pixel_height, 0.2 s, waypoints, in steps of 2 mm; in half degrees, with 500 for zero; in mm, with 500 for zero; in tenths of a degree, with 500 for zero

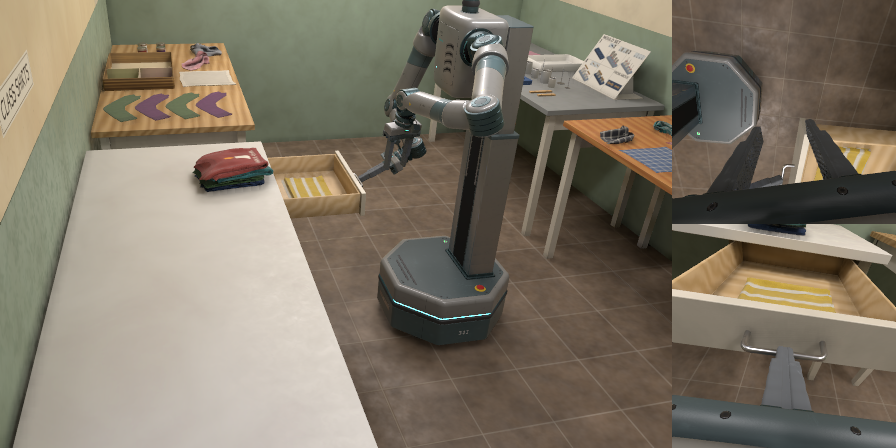R 154 1098 2371, -85 47 -21, -24 0 97, 0. L 249 899 2074, -8 98 15, -88 0 -48, 61. Base. Camera 1805, 2 49 87, 100 -4 0

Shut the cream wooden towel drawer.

R356178354500500500500 L394163453 B500500500
